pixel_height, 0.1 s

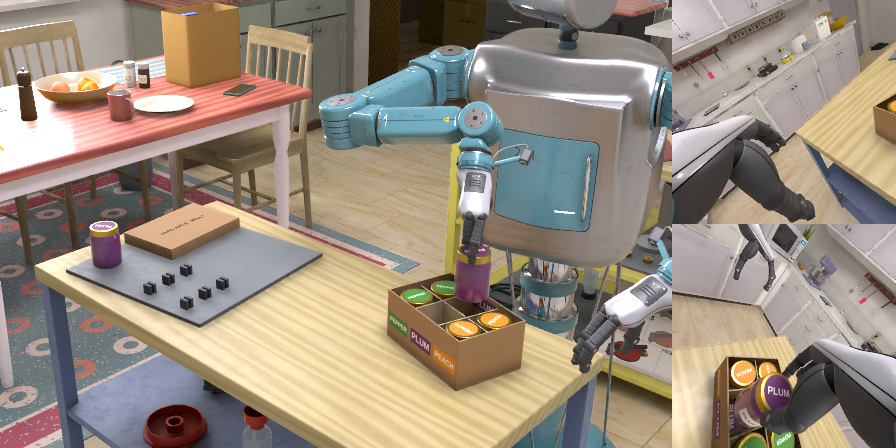R 246 657 1394, 0 100 0, -26 0 -97, 34, tips 15 12 124, 15 78 125, 6 44 63. L 394 682 1099, -22 96 15, 83 11 54, 84, tips 15 3 124, 21 -96 125, 4 -96 125. Base. Camera 854, 0 40 92, 100 -1 0

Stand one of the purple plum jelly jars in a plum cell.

R473257180499500499484t501525496i502476495m500500500 L604352172500500500499t500500500i500500500m500500500 B500500500
